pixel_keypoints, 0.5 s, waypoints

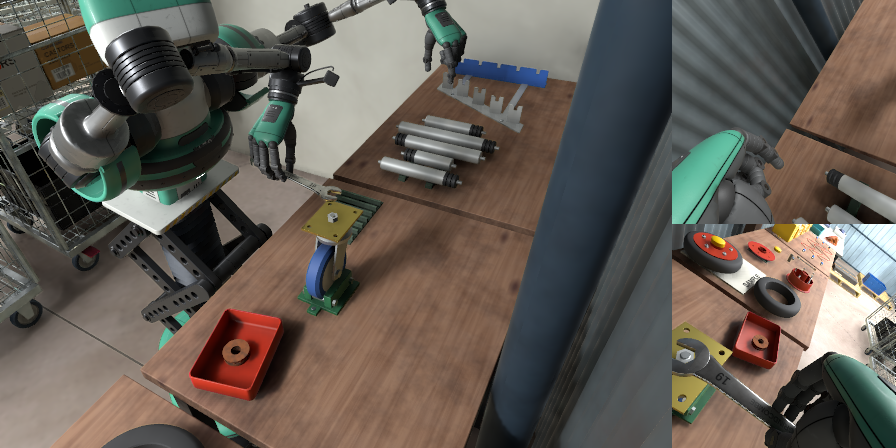R -104 -106 977, 12 80 58, -50 56 -67, 14, tips 15 31 125, 21 61 125, 4 59 125, -13 57 122, -28 57 109. L 250 -367 1165, 5 76 65, -48 -55 68, 48, tips 15 -4 123, 15 -90 124, 6 -44 74, -10 -40 66, -22 -39 59. Base. Camera 772, -6 -76 -64

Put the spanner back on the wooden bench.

R483335486489413489489421495t502519494i499486495m500496498r500498499l500500500 L606198500594267498609280502t500500500i500500500m500500499r500500500l500500500 B500500500
